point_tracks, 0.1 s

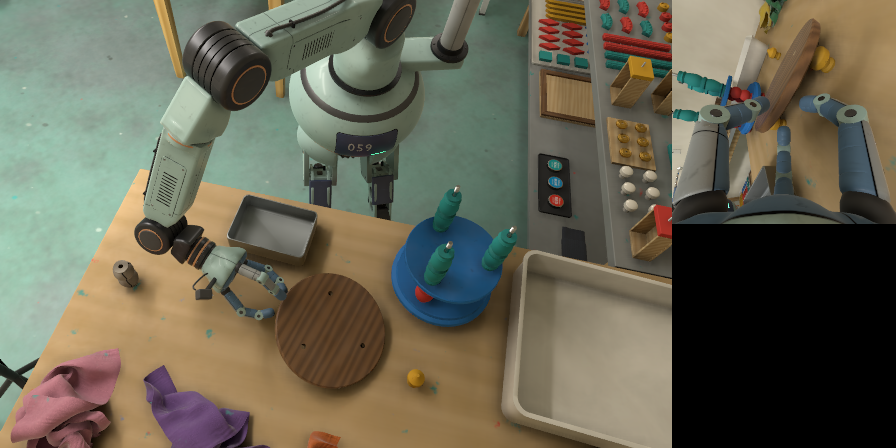R -115 142 956, 85 53 8, -31 37 87, 39, tips 0 -27 146, 25 14 146, -24 14 146. Base. Camera 962, 6 -52 -85
0: (220.9, 264.5, 0.947)
1: (278.3, 293.2, 0.930)
2: (271.9, 300.8, 0.982)
3: (0.000, -0.027, 0.146)
4: (0.025, 0.014, 0.146)
5: (-0.024, 0.014, 0.146)
base: (0.000, 0.000, 0.000)

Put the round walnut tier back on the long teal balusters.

0: (236.1, 273.8, 0.950)
1: (293.3, 302.9, 0.935)
2: (286.6, 309.5, 0.983)
3: (0.000, -0.026, 0.146)
4: (0.023, 0.013, 0.146)
5: (-0.022, 0.012, 0.146)
